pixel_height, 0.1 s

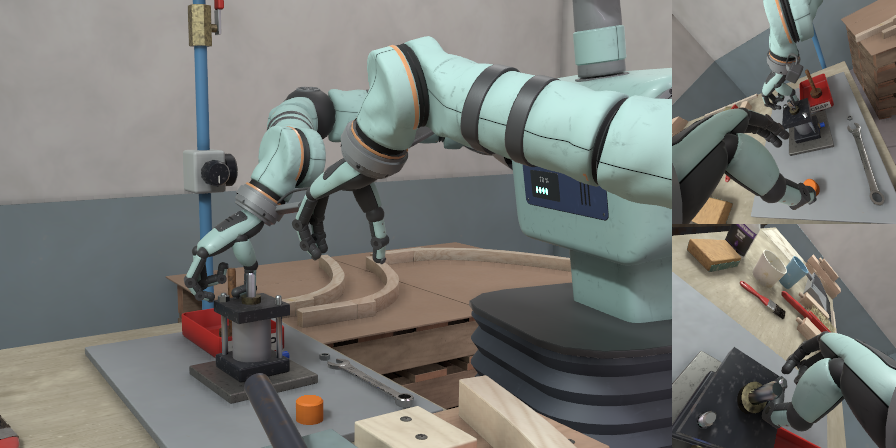R -142 236 905, 1 100 0, -94 0 -35, 11, tips 14 22 90, 15 56 91, 5 36 57. L 12 146 775, 13 97 22, 86 0 -51, 60, tips 12 -3 104, 20 -76 105, 5 -75 105. Base. Camera 346, 0 15 99, 100 0 0

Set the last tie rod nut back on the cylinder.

R222301110500498500499t500501501i499500500m500500505 L347249200t500500500i500500500m500500500 B500500500
